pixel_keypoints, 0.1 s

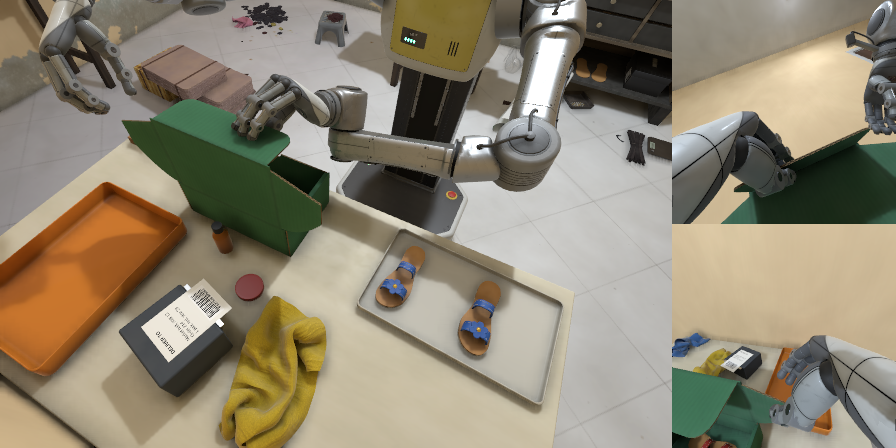R -360 -209 579, 47 72 51, -51 69 -51, 38, tips 14 24 134, 25 78 135, 6 78 135, -11 78 131. L -142 -149 560, -70 66 -25, 7 42 90, 4, tips 17 -38 134, 24 -57 136, 7 -60 137, -11 -60 133. Base. Camera 619, 2 -58 -81

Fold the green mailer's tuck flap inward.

R214196500294293502263322498t500500500i500500500m500500500r500500500 L463269450412355486405339472t500505500i500495499m500494499r500496499 B500500500
